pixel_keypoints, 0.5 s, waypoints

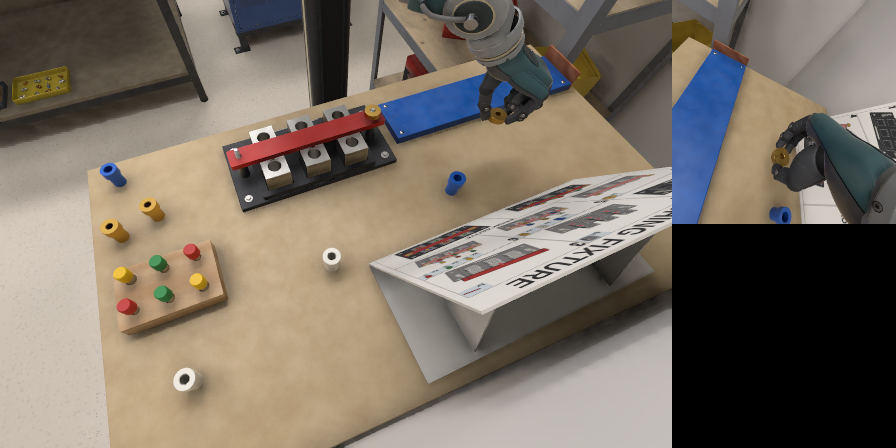R 267 -183 574, -1 48 88, 100 0 1, 22, tips 15 29 124, 24 66 125, 6 66 125, -10 42 56, -22 41 51. Base. Camera 1386, 0 -46 -89

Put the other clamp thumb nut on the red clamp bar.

R605247486579350484592340495t501519494i499491497m500490496r500500500l501499501 B500500500
